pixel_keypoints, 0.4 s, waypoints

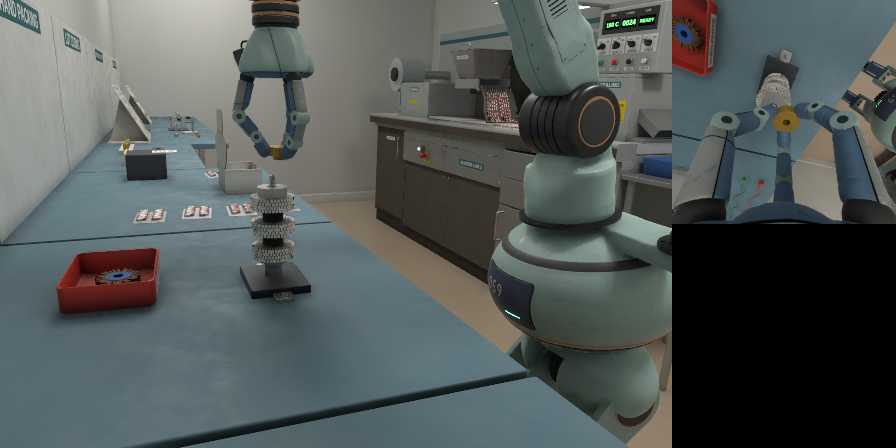R -77 -103 685, -1 97 26, 99 -4 16, 24, tips 0 -18 146, 19 11 146, -18 10 146. Base. Camera 264, 2 -97 -26

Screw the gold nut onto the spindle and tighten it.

R433256477424400479445399478t500514493i480488488m518490490 B499500500
